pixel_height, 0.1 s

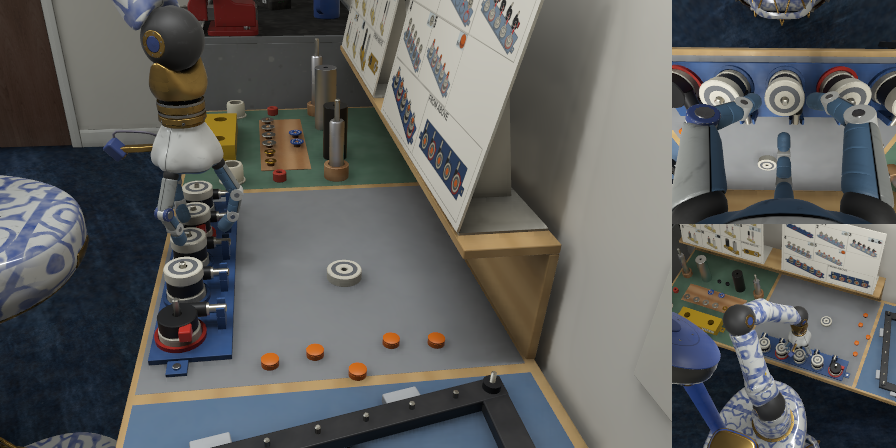R -190 402 717, 1 100 -1, 38 0 93, 59, tips 0 -37 146, 32 19 147, -32 19 146. Base. Camera 479, 1 49 87, 100 -1 0

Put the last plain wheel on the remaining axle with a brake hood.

R225214088500500500501t500501500i500500500m500501500
